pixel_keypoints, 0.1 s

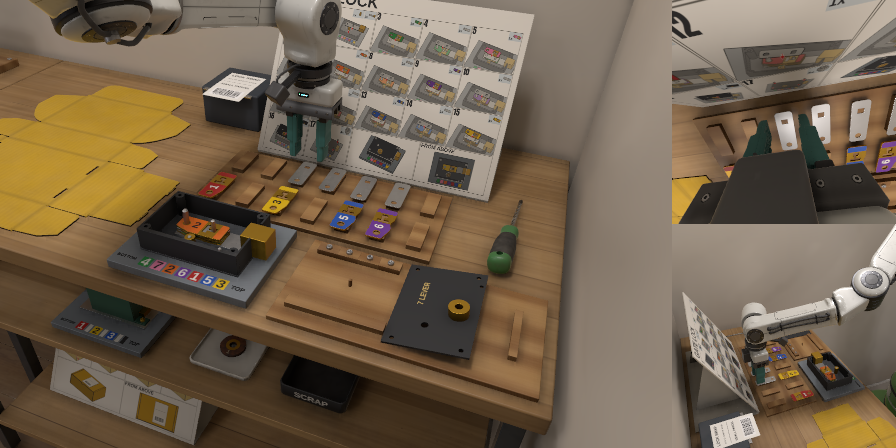R -46 -126 950, -4 80 60, 94 23 -25, 38. Base. Camera 1368, 4 -80 -60

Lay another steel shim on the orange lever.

R473292504457386504488397504 B500500500
